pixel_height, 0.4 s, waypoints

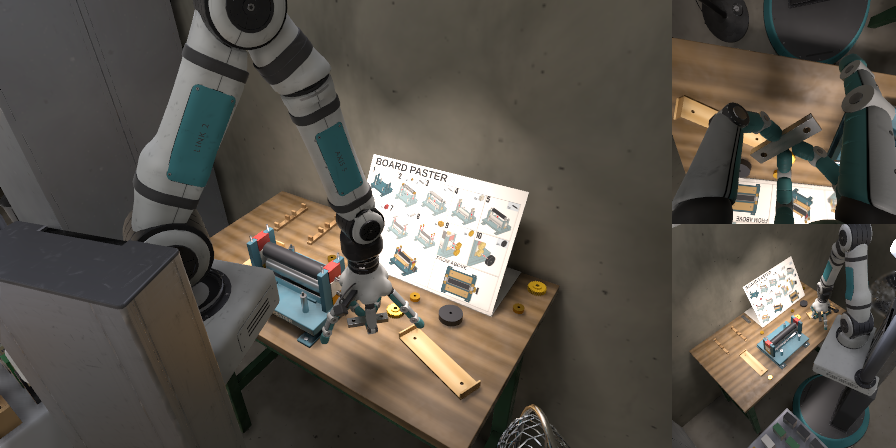R 1 724 708, 1 100 0, -12 0 99, 19, tips 0 -18 132, 94 -31 143, 10 15 132, -10 15 132, -100 -32 140. Base. Camera 841, -5 56 83, 100 9 0

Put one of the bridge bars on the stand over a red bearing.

R342270186500445501485t500504497i496501502m499495497r502496497l499500500 B500500500
